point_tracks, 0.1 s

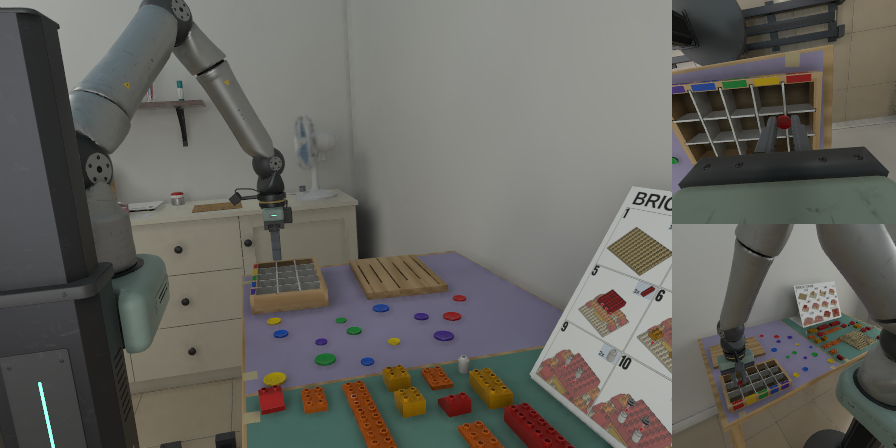R -146 74 1128, 6 98 21, -14 -20 97, 20. Base. Camera 369, -6 -98 -21
0: (271.6, 205.0, 1.103)
1: (276.1, 255.0, 1.108)
2: (275.8, 250.8, 1.147)
base: (0.000, 0.000, 0.000)

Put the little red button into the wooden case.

0: (262.4, 208.0, 1.123)
1: (266.8, 256.7, 1.131)
2: (266.8, 253.1, 1.165)
